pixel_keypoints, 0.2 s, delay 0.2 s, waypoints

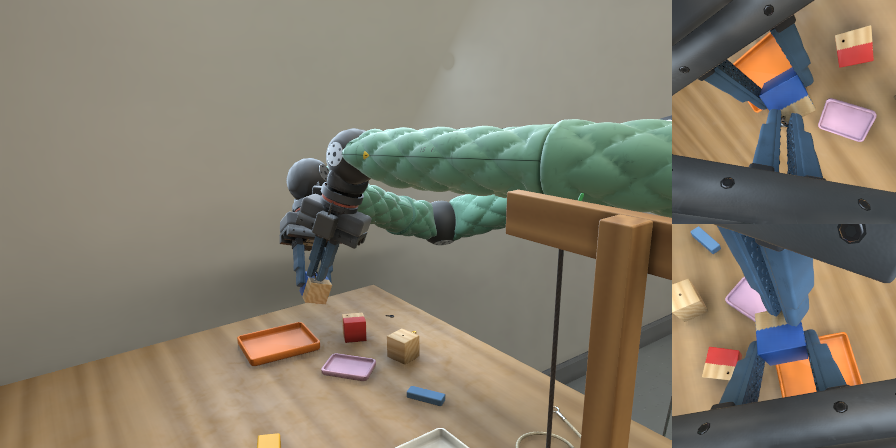R -39 100 956, 6 89 -45, -90 -14 -41, 39. L -31 81 918, -29 90 32, 88 38 -29, 8. Camera 467, -5 -96 -26

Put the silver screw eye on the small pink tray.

R479494503491586497466581505 L502475500486570510476569489
